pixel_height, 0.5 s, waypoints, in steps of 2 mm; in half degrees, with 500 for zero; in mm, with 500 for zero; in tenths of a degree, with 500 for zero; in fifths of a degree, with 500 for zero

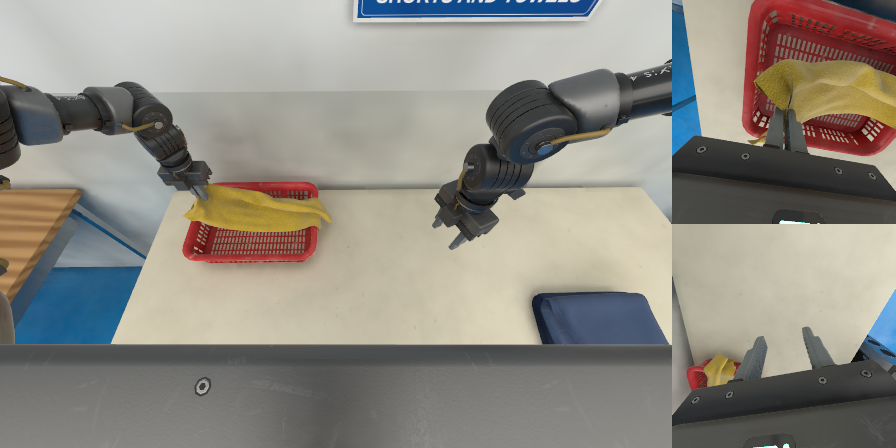R 249 498 286, 0 100 0, 41 0 -91, 50. L -394 591 467, 0 100 1, 100 0 1, 4. Base. Head 0 58. Camera 1599, 0 85 53, 100 0 0

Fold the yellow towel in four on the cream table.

R445233551 L201195504500500500496 B500500500
